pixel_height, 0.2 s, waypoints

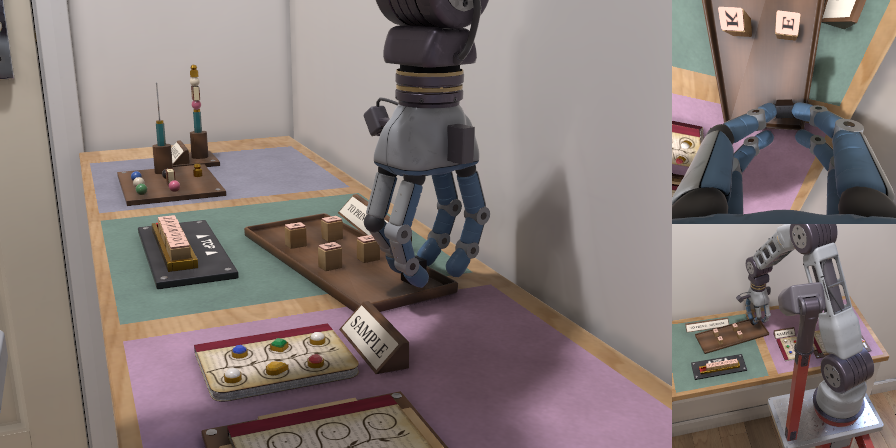R 80 255 683, -1 100 -1, 83 1 56, 16, tips 18 -15 146, 18 17 145, -18 21 147, -18 -21 147. Camera 288, 0 30 95, 100 1 0

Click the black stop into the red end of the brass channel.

R419238054500501500485t500507497i500492498m500499500r500501500
